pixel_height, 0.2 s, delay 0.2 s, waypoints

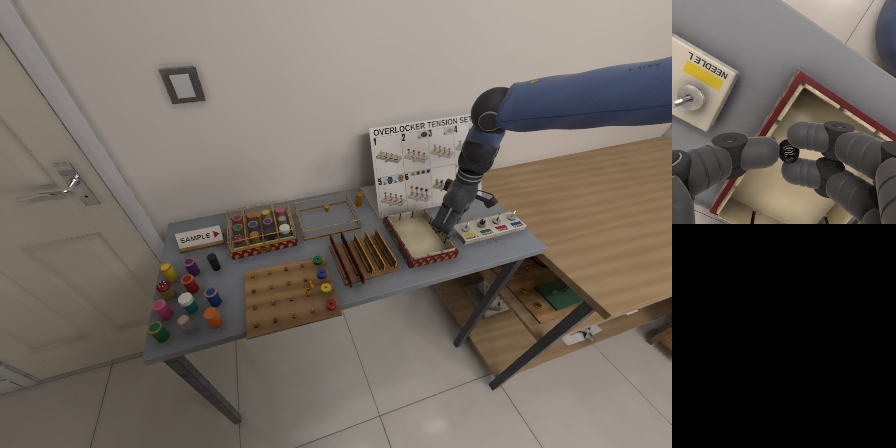R 331 580 590, -2 100 0, -71 -1 -70, 3, tips 0 -15 159, 15 11 160, -15 9 159. Base. Head 4 43. Camera 654, 0 69 73, 100 0 0

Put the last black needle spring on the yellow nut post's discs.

R466219069500472500498t500503499i500497499m500499499 B500500500 E500500
